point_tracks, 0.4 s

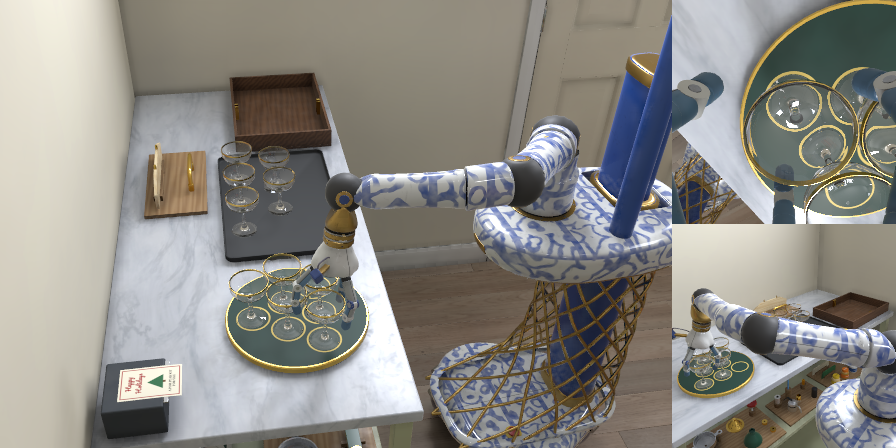R -14 169 1471, -12 90 41, -59 -40 70, 102, tips 0 -56 146, 53 31 147, -52 30 147. Camera 1135, 1 -80 -60
0: (335.2, 254.6, 1.422)
1: (346.2, 323.4, 1.428)
2: (310.3, 294.1, 1.514)
3: (0.000, -0.056, 0.146)
4: (0.053, 0.031, 0.147)
5: (-0.052, 0.030, 0.147)

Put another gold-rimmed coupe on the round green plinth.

0: (336.2, 252.5, 1.420)
1: (346.6, 320.7, 1.428)
2: (311.8, 292.6, 1.510)
3: (0.000, -0.056, 0.147)
4: (0.049, 0.029, 0.147)
5: (-0.049, 0.028, 0.146)
